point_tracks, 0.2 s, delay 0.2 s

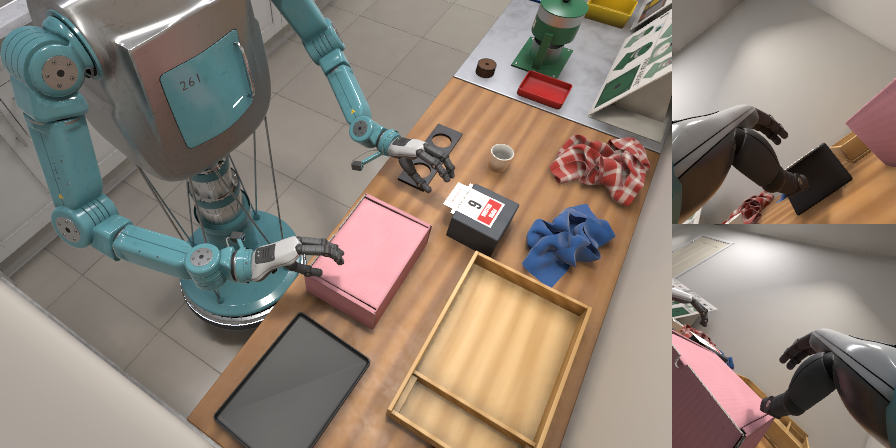R -18 76 883, 84 30 45, 54 -48 -69, 60, tips 15 10 125, 21 84 125, 4 84 125. L 228 -96 1058, 64 77 3, -38 27 89, 63, tips 15 -8 124, 21 -86 125, 4 -86 125. Base. Camera 909, -1 -57 -82
0: (268.1, 245.3, 0.830)
1: (314.7, 271.4, 0.911)
2: (336.7, 253.7, 0.856)
3: (0.015, 0.010, 0.125)
4: (0.021, 0.084, 0.125)
5: (0.004, 0.084, 0.125)
10: (402.1, 139.8, 1.054)
11: (425.3, 187.0, 1.095)
12: (446.1, 174.1, 1.021)
13: (0.015, -0.008, 0.124)
14: (0.021, -0.086, 0.125)
15: (0.004, -0.086, 0.125)
base: (0.000, 0.000, 0.000)

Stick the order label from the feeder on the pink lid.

0: (267.9, 245.3, 0.829)
1: (314.5, 271.4, 0.911)
2: (336.6, 253.7, 0.856)
3: (0.016, 0.010, 0.125)
10: (401.8, 144.8, 1.069)
11: (428.0, 189.8, 1.107)
12: (446.3, 176.8, 1.031)
